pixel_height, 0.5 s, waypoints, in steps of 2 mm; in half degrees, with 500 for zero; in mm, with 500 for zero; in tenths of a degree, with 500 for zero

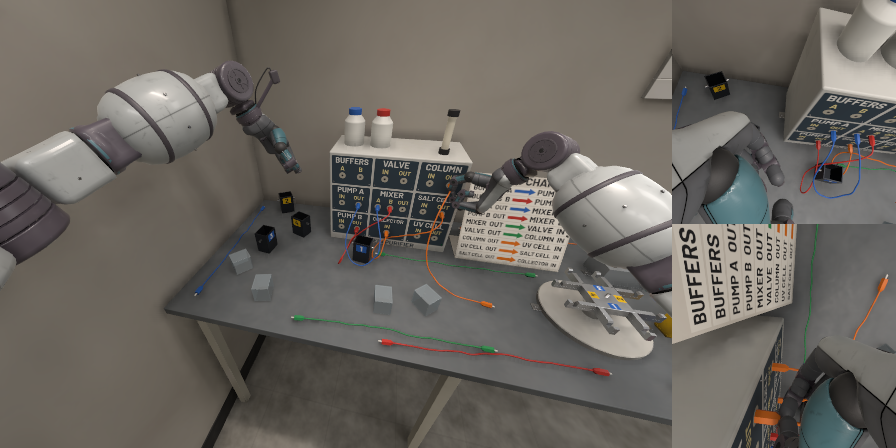R 337 347 664, -72 24 65, 16 97 -18, 0, tips 23 47 133, 28 63 135, 9 56 79. L -105 274 640, 56 69 -46, 4 -57 -82, 7, tips 24 -39 133, 26 -78 135, 9 -54 93. Base. Camera 1413, 0 57 82, 100 0 0

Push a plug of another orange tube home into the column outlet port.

R447191533500500500500t500493500i498513500m500497512 L298172568500500500499t500500500i500500500m500501499 B501500500
